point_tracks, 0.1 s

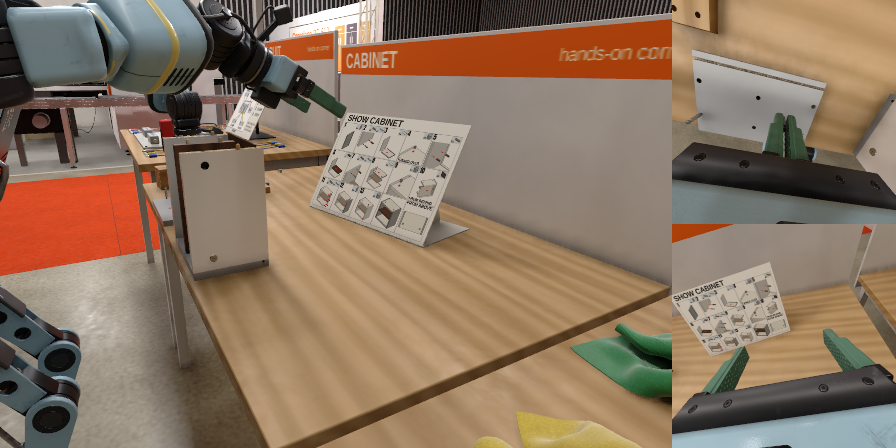R -28 -200 739, 72 32 62, 55 28 -79, 104. L -388 -107 1175, 0 94 34, 48 30 -82, 5. Base. Camera 1139, 1 -94 -33
0: (260.5, 68.2, 0.665)
1: (300.6, 103.7, 0.788)
2: (338.7, 108.6, 0.690)
10: (187.3, 139.2, 1.134)
11: (193.3, 184.6, 1.165)
12: (191.4, 182.5, 1.185)
base: (0.000, 0.000, 0.000)

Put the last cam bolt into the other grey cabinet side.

0: (260.3, 68.2, 0.664)
1: (300.5, 103.7, 0.787)
2: (338.7, 108.6, 0.690)
10: (177.3, 146.9, 1.096)
11: (183.6, 193.4, 1.129)
12: (182.2, 191.6, 1.145)
